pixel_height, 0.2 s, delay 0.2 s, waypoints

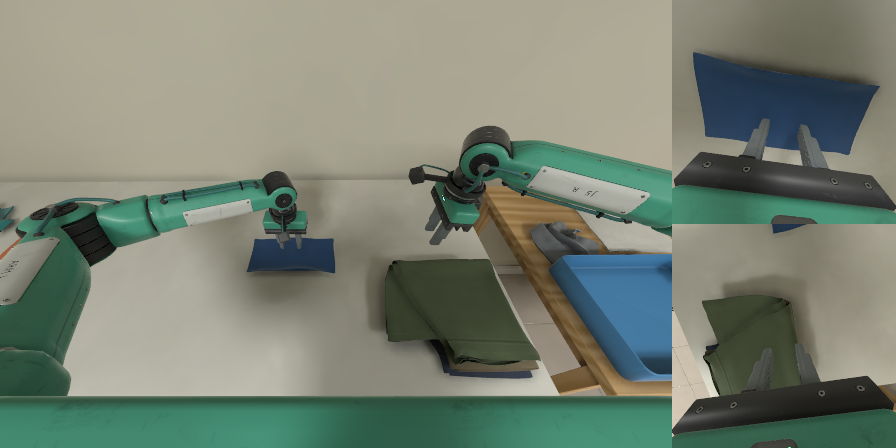R 223 429 355, -11 99 0, 0 0 100, 31. L -136 583 442, 0 100 0, -100 0 1, 40. Base. Head 0 48. Camera 629, 0 75 67, 100 0 0

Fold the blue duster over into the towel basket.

R433232201 L291249022
